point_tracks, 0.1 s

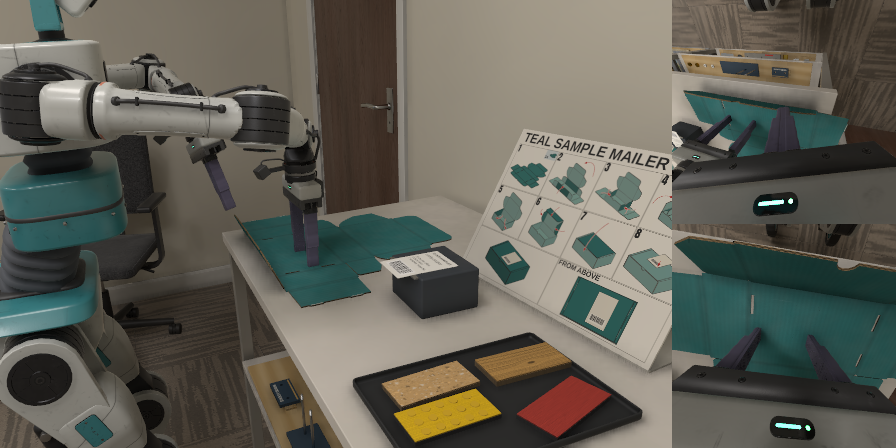R -65 63 1202, 5 94 33, -36 -29 89, 84. L -250 -46 1289, 37 92 14, -46 5 88, 0. Base. Camera 462, -5 -94 -33
0: (301.0, 199.0, 1.162)
1: (312.7, 260.1, 1.155)
2: (297.9, 244.1, 1.248)
10: (207.3, 155.0, 1.272)
11: (226.7, 203.5, 1.298)
12: (229.2, 202.8, 1.281)
base: (0.000, 0.000, 0.000)

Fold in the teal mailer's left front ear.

0: (301.6, 205.5, 1.165)
1: (313.1, 266.6, 1.159)
2: (297.9, 250.1, 1.251)
10: (202.9, 155.1, 1.260)
11: (220.9, 203.2, 1.301)
12: (223.1, 203.9, 1.283)
